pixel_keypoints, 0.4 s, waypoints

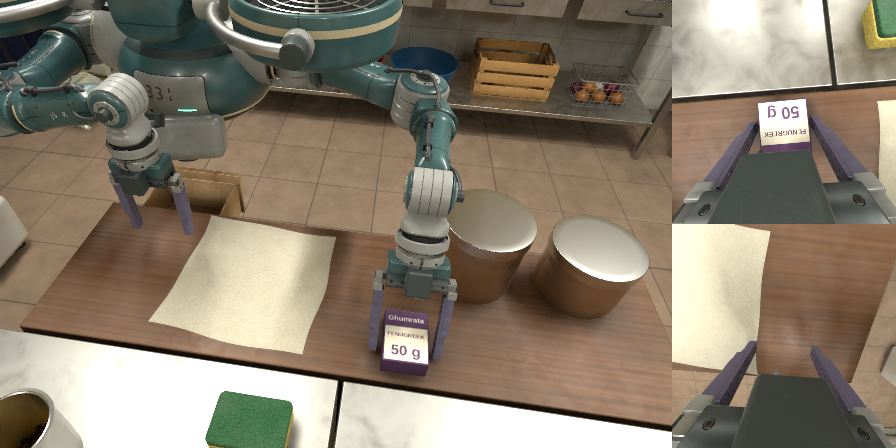R -293 0 744, -3 71 70, -99 -12 9, 80. L 99 173 633, -8 93 35, -99 -12 8, 80. Camera 1432, 3 -71 -70

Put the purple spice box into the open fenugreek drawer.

R307414500 L580566500535671500601685500
